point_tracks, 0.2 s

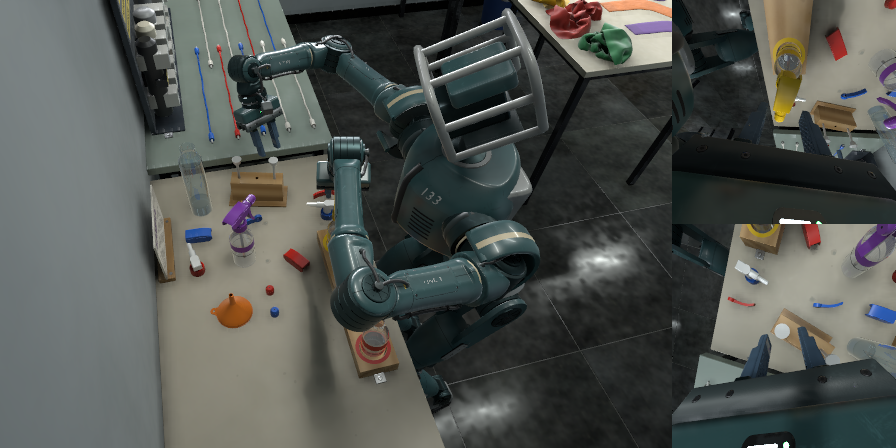R -173 -197 1313, 20 80 57, -72 52 -47, 39. L 11 -70 1161, -4 31 95, -100 -3 -3, 45. Base. Camera 1087, 4 -63 -78
0: (254.4, 103.1, 1.244)
1: (276.6, 141.4, 1.327)
2: (258.8, 151.5, 1.299)
10: (342.8, 170.7, 1.047)
11: (325.7, 191.7, 1.160)
12: (354.2, 192.6, 1.162)
base: (0.000, 0.000, 0.000)

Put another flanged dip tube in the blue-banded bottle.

0: (254.3, 103.7, 1.245)
1: (276.5, 141.5, 1.329)
2: (258.9, 151.9, 1.301)
10: (342.7, 170.5, 1.047)
11: (325.8, 191.6, 1.160)
12: (354.2, 192.5, 1.162)
